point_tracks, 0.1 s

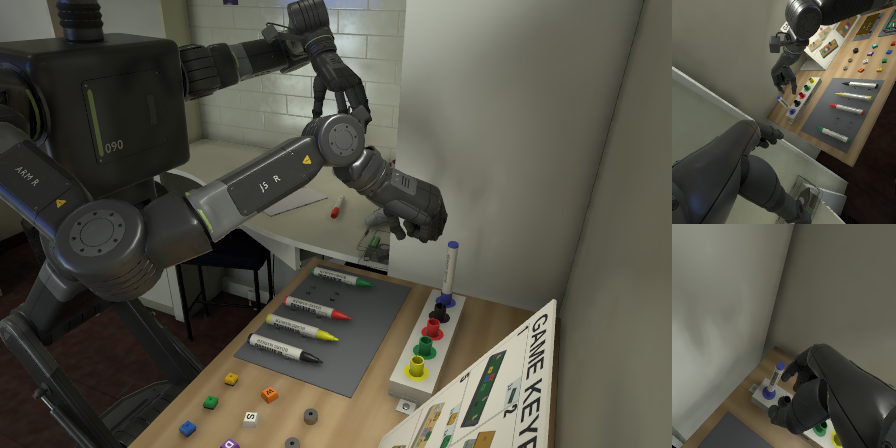R 130 14 756, 16 69 71, 97 3 -25, 22, tips 14 21 124, 15 73 125, 6 43 74, -10 40 66, -22 39 60. L -6 -199 946, -1 90 44, -60 -36 71, 96, tips 15 12 123, 21 -106 124, 4 -106 125, -13 -107 122, -28 -104 102. Base. Camera 513, 1 -89 -45
0: (412.8, 175.1, 0.671)
1: (403.2, 231.6, 0.761)
2: (429.7, 232.4, 0.750)
3: (0.014, 0.021, 0.124)
4: (0.015, 0.073, 0.125)
5: (0.006, 0.043, 0.074)
6: (-0.010, 0.040, 0.066)
7: (-0.022, 0.039, 0.060)
10: (332.5, 61.5, 0.893)
11: (315.5, 118.4, 0.987)
12: (350.3, 130.3, 0.905)
13: (0.015, 0.012, 0.123)
14: (0.021, -0.106, 0.124)
15: (0.004, -0.106, 0.125)
16: (-0.013, -0.107, 0.122)
17: (-0.028, -0.104, 0.102)
base: (0.000, 0.000, 0.000)

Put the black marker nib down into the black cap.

0: (384.5, 186.3, 0.670)
1: (376.5, 248.7, 0.748)
2: (402.6, 244.8, 0.747)
3: (0.015, 0.021, 0.125)
4: (0.014, 0.073, 0.125)
7: (-0.021, 0.039, 0.059)
10: (332.4, 61.7, 0.893)
11: (315.5, 118.6, 0.988)
12: (350.2, 130.6, 0.905)
